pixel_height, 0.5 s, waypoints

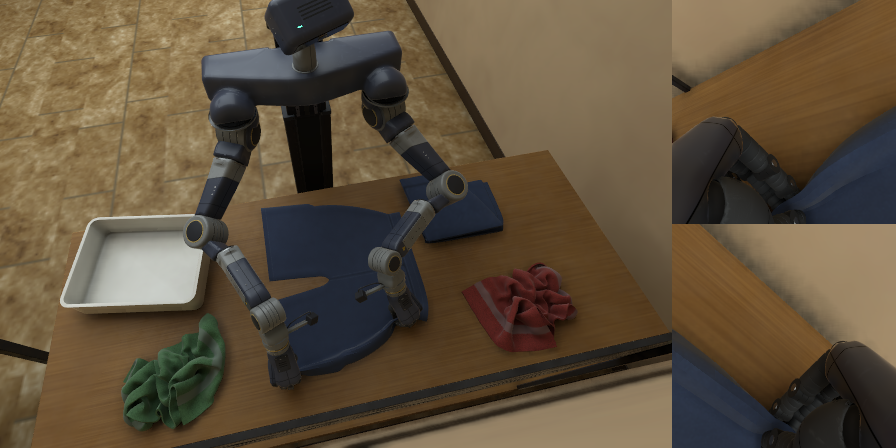R -130 1062 139, 0 100 -1, 29 -1 -96, 0, tips 16 34 125, 22 49 125, 3 48 126, -12 47 122, -28 49 109. L 171 1064 287, 0 100 0, -59 0 80, 0, tips 15 -32 123, 21 -47 124, 4 -46 125, -12 -47 121, -27 -49 110. Base. Camera 1079, -1 86 50, 100 1 0

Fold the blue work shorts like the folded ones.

R292370056501500500500t504540480i497479489m502489494l500500500 L398316043491503503500t505466484i498519490m501509495r500500500l500499500 B501500500
